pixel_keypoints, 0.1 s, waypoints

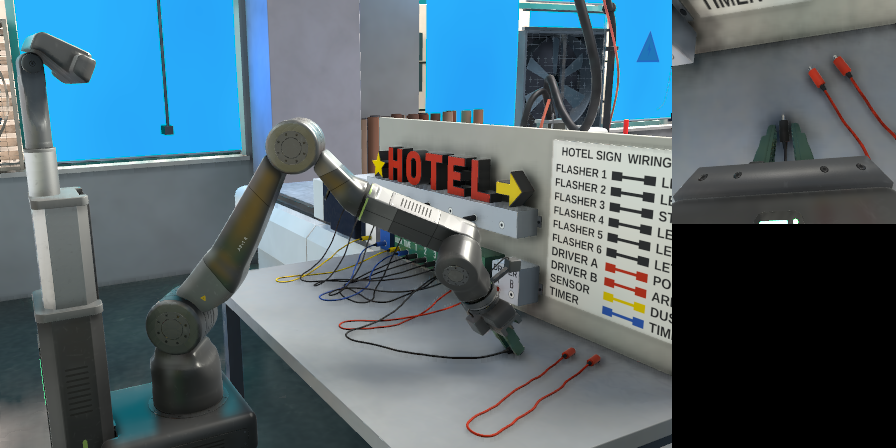R 344 236 1250, 55 74 39, 39 19 -90, 21. Base. Camera 1383, -2 -98 -21

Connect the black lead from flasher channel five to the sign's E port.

R646615499670676492677681508 B500500500
